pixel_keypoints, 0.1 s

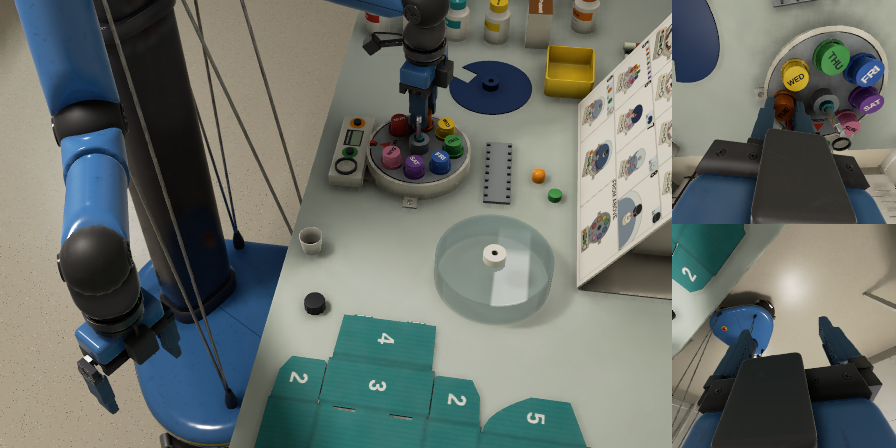R -247 187 1150, 5 66 75, -66 59 -48, 94. L 149 -190 1567, 5 66 75, -44 69 -58, 27. Base. Camera 1113, -5 -66 -75

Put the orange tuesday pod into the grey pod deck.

R282636500 L587252502581347503591324501 B500500500
